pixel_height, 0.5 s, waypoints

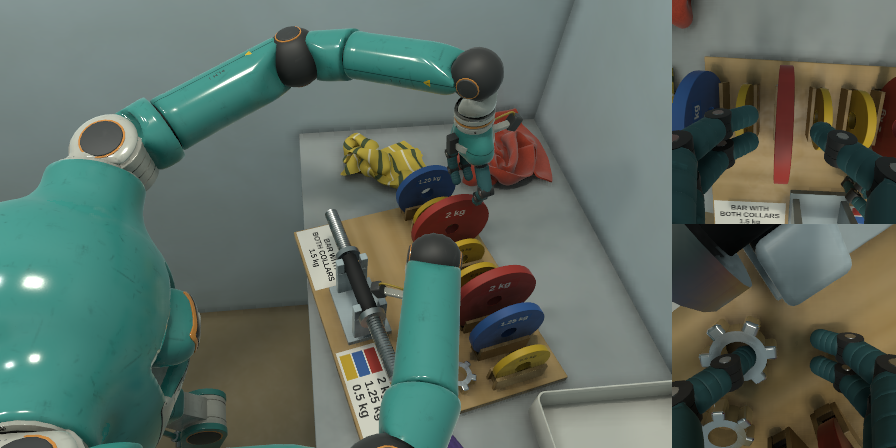R 126 788 439, 1 100 10, 22 -10 97, 40, tips 0 -30 146, 12 28 146, -12 28 146. L 224 637 637, 15 99 5, 29 1 -96, 39, tips 0 29 145, 12 -27 146, -12 -27 146. Base. Camera 826, -1 76 66, 100 1 0

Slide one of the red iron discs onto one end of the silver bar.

R419294038500500485499t500501500i500500500m500500500 L469185188500500500501t500500500i500500500m500500500 B500500500
